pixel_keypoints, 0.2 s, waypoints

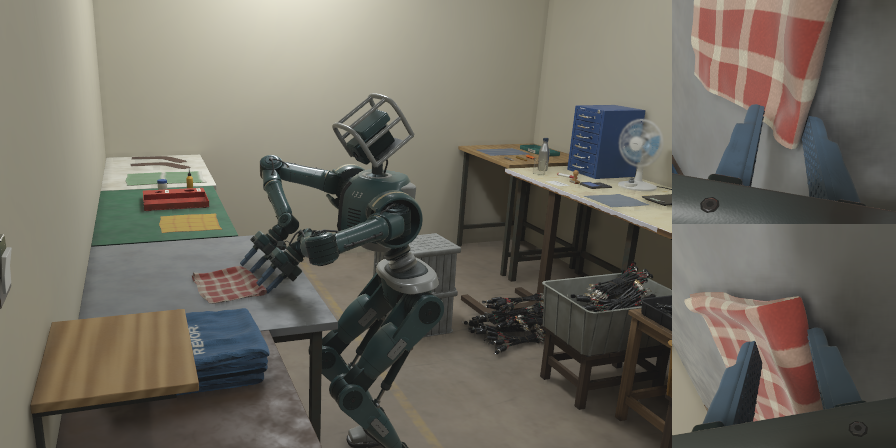R -310 149 2261, -68 73 -7, 62 63 47, 36. L -234 202 2099, -69 72 -6, 63 63 45, 30. Base. Camera 1639, 2 -96 -29

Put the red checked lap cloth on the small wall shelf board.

R433526500405558501414570499 L452552500432598500422585500 B500500500
